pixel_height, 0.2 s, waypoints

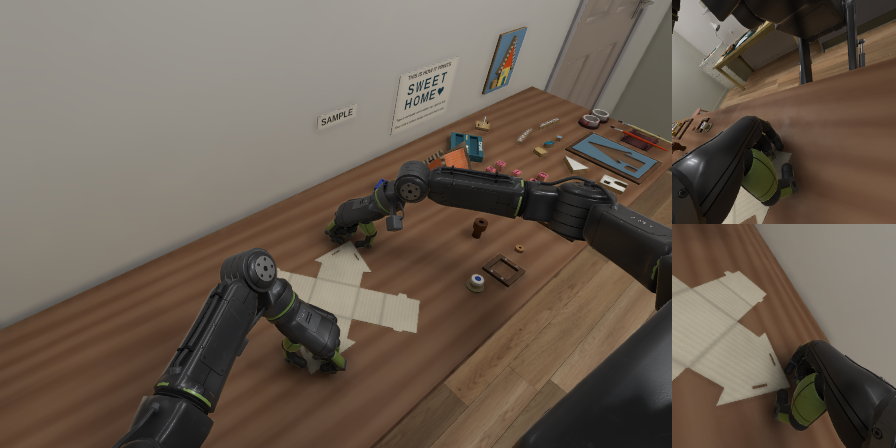R 68 673 667, -1 100 1, -97 -2 23, 12, tips 15 28 107, 17 66 108, 6 43 75, -10 40 66, -21 39 59. L 1 674 370, 2 100 -1, -97 2 24, 11, tips 18 -28 107, 17 -66 108, 6 -43 74, -10 -40 66, -22 -39 60. Base. Camera 670, 4 67 74, 100 -6 0

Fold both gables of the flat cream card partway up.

R348243003500498500488t502503499i500497499m500500498r500501498l500500498 L313364003500497500489t499497499i500503499m500500498r500500498l501500498 B500500500
